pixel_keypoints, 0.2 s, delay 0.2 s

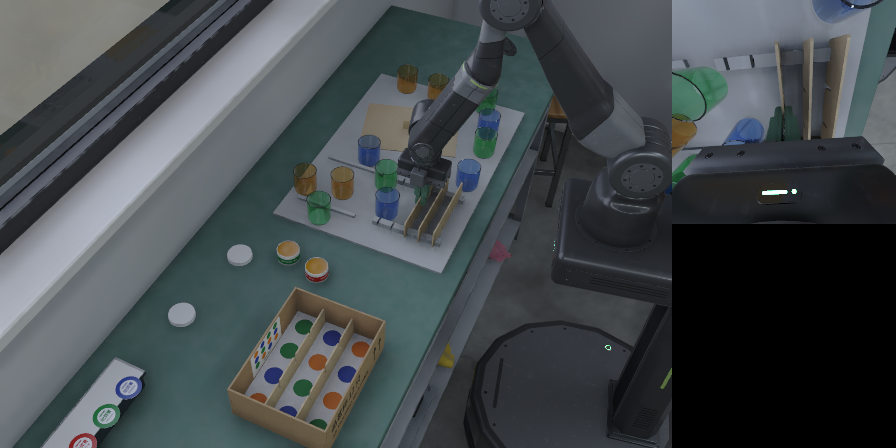R 196 -57 1711, 1 69 72, 90 31 -32, 2. Base. Camera 2066, -1 -69 -72

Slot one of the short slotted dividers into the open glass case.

R588372472581431473588434474 B500500500
